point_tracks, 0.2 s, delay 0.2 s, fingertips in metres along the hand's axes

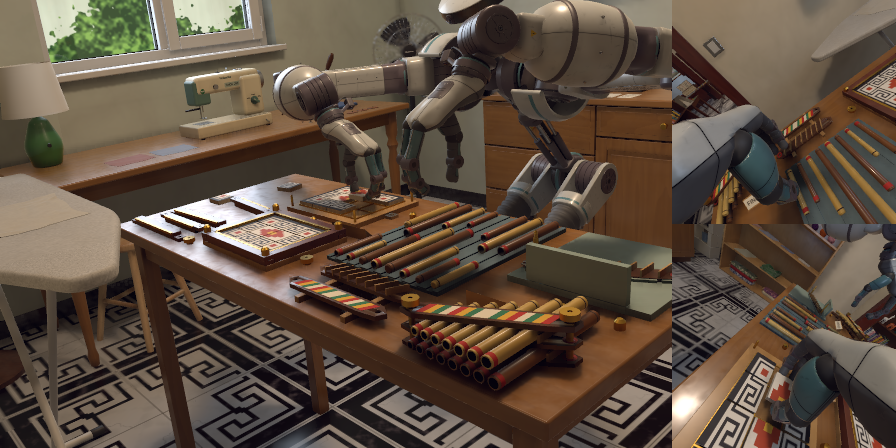R 67 -83 1561, 10 95 31, 65 18 -74, 45, tips 22 24 153, 30 90 155, 6 90 154. L 168 -80 1124, 10 95 31, 82 -25 51, 58, tips 22 -19 153, 30 -97 155, 6 -97 155. Base. Camera 1265, -10 -95 -31
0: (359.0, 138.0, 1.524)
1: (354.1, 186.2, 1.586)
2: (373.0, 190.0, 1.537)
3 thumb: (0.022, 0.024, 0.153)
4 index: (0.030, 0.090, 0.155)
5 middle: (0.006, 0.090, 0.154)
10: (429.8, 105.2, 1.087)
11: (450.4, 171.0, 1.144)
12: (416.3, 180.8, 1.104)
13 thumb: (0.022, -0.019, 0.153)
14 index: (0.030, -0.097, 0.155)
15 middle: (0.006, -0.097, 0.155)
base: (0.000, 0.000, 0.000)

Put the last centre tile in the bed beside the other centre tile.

0: (359.6, 144.6, 1.529)
1: (356.8, 192.8, 1.585)
2: (371.2, 195.9, 1.547)
3 thumb: (0.022, 0.035, 0.151)
4 index: (0.030, 0.082, 0.154)
5 middle: (0.006, 0.087, 0.153)
10: (429.8, 105.2, 1.087)
11: (450.3, 171.0, 1.144)
12: (416.3, 180.8, 1.104)
13 thumb: (0.021, -0.019, 0.153)
